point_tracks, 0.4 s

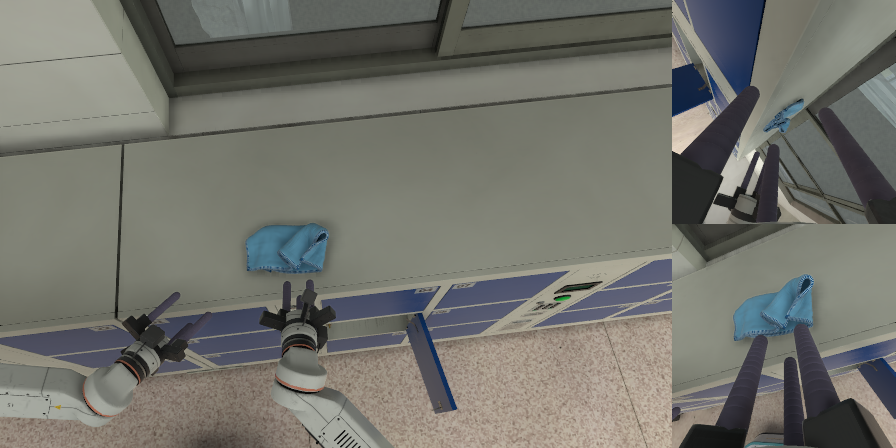R -78 141 1096, -6 -56 83, 84 -48 -26, 38. L -315 194 1118, 44 -48 75, -61 -78 -14, 81. Camera 2153, 0 -37 -93
0: (298.1, 330.4, 0.996)
1: (286.9, 295.3, 1.103)
2: (309.5, 283.1, 1.088)
10: (149.7, 349.8, 1.028)
11: (174.0, 295.0, 1.111)
12: (204.4, 330.1, 1.125)

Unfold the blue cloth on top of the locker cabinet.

0: (299.6, 328.3, 0.997)
1: (287.0, 294.4, 1.105)
2: (309.5, 281.6, 1.091)
10: (151.2, 347.5, 1.028)
11: (175.9, 293.2, 1.112)
12: (205.9, 328.6, 1.126)
